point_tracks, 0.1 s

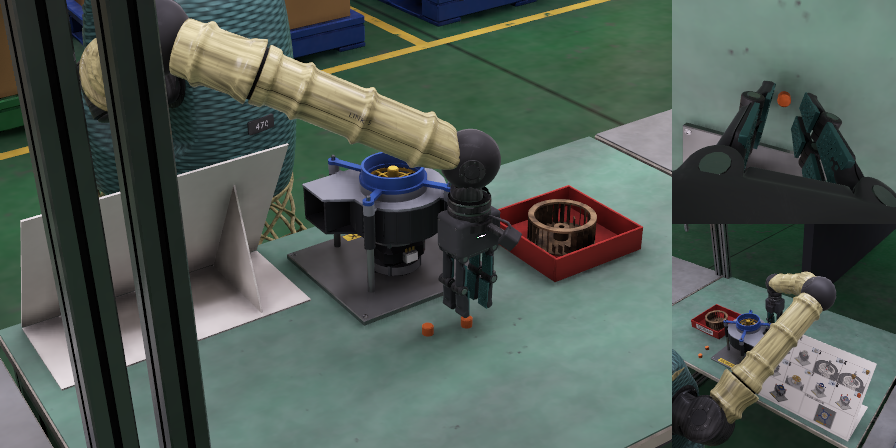R 201 109 1704, 4 87 48, -83 30 -47, 32. Base. Camera 987, -4 -87 -49
0: (467.9, 226.1, 1.645)
1: (479.5, 289.0, 1.716)
2: (453.5, 300.3, 1.691)
base: (0.000, 0.000, 0.000)

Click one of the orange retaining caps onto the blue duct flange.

0: (467.2, 231.2, 1.651)
1: (478.8, 293.9, 1.721)
2: (452.8, 305.1, 1.697)
